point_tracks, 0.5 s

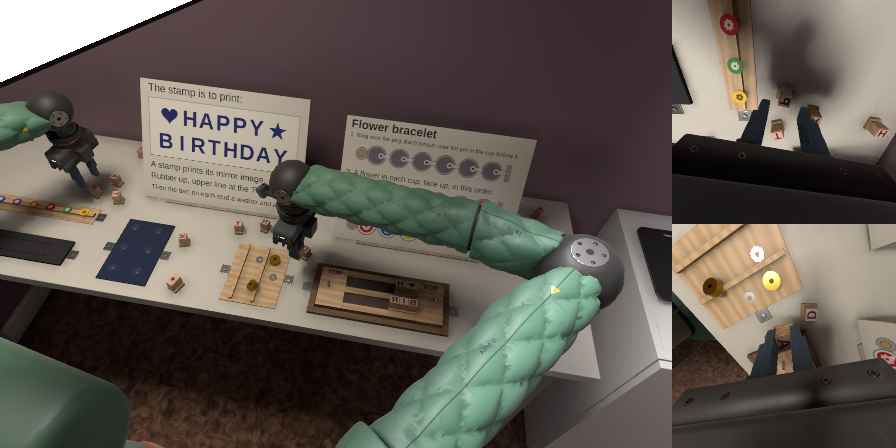R -88 54 1033, -3 63 78, 41 -70 58, 17. L -627 -118 1174, -3 63 78, 36 -72 60, 36. Camera 1724, 3 -63 -78
0: (293.5, 212.5, 0.940)
1: (291.7, 253.4, 1.023)
2: (299.2, 241.3, 1.044)
10: (67.2, 140.0, 1.081)
11: (94.4, 169.3, 1.191)
12: (79.5, 183.9, 1.158)

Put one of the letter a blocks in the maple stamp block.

0: (364.0, 229.5, 0.918)
1: (358.7, 267.3, 1.005)
2: (360.4, 259.8, 1.017)
10: (67.5, 140.0, 1.081)
11: (94.7, 169.3, 1.191)
12: (79.8, 183.9, 1.158)
